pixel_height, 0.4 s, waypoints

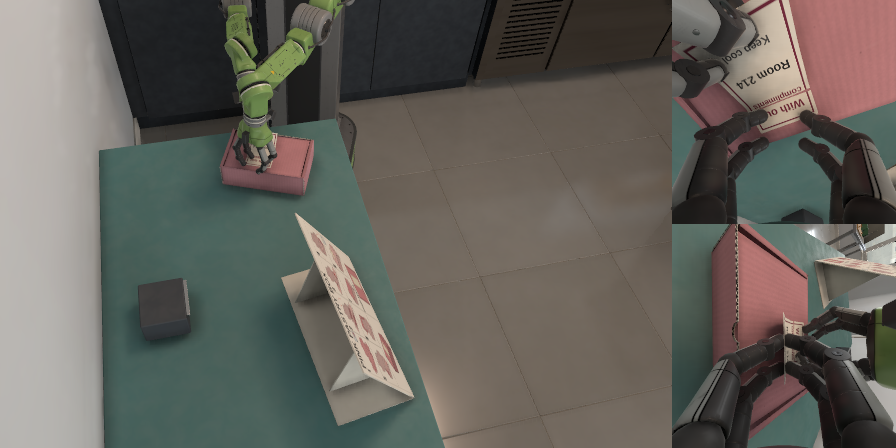R -164 1319 1304, 25 60 -76, -8 -77 -63, 0, tips 18 -5 145, 18 6 146, -18 7 146, -18 -4 145. L -173 1334 1208, -5 99 -9, 84 -1 -54, 34, tips 19 24 146, 18 -26 146, -18 -26 147, -18 26 146. Base. Camera 1428, 3 80 60, 100 -4 0

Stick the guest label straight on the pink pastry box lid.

R259133107500500500500t500499500i500501500m500501500r500499500 L254164079500500501512t499508502i500495502m500497500r500503500 B500500500
